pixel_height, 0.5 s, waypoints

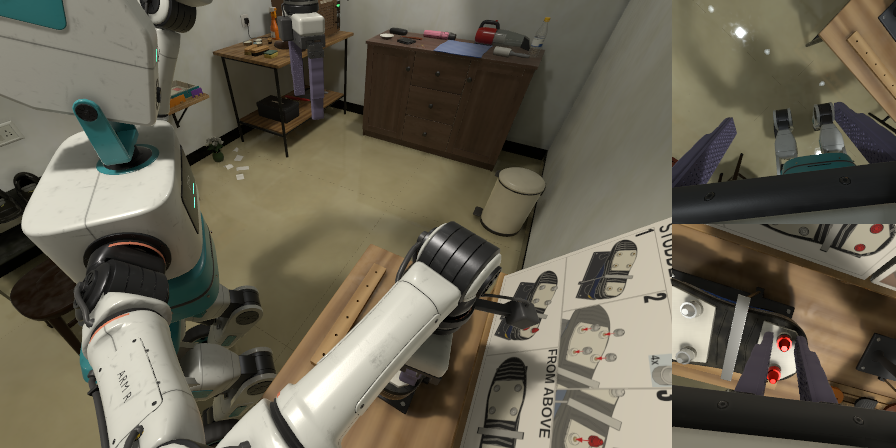R 116 490 187, 0 100 0, -38 0 -92, 28. L -64 273 678, 0 100 0, 36 0 -93, 128. Base. Camera 660, 0 70 72, 100 0 0

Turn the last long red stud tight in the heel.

R410364170500431500494 L307099387500500500500 B500500501
